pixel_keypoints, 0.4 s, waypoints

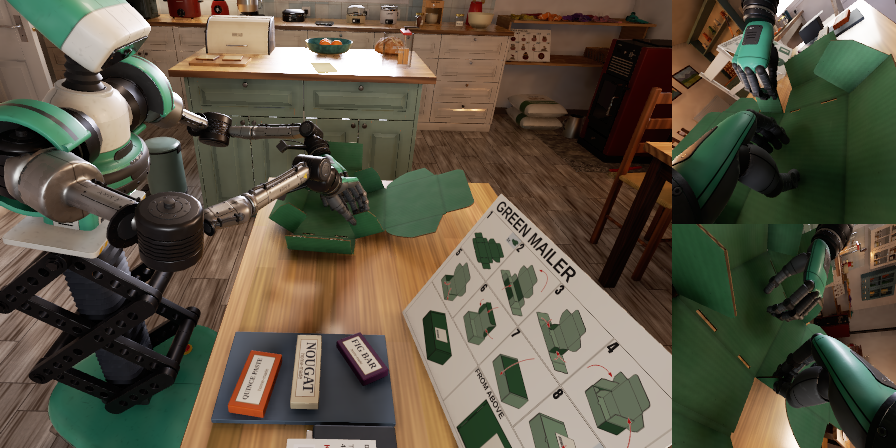R 41 -14 1044, 48 77 42, 10 -52 85, 0, tips 15 39 124, 22 51 126, 5 52 124, -14 50 123, -28 49 110. L -18 -56 1186, 11 96 26, -43 -19 88, 39, tips 15 -20 124, 21 -74 125, 4 -74 125, -12 -75 122, -27 -77 109. Base. Camera 1400, 3 -85 -52

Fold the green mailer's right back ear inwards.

R481440514511496505512490505t505533483i496479490m500495498r503490495l500500500 L488413508486473515498480500t498520501i500501500m500500500r500500500l500500500 B500500501
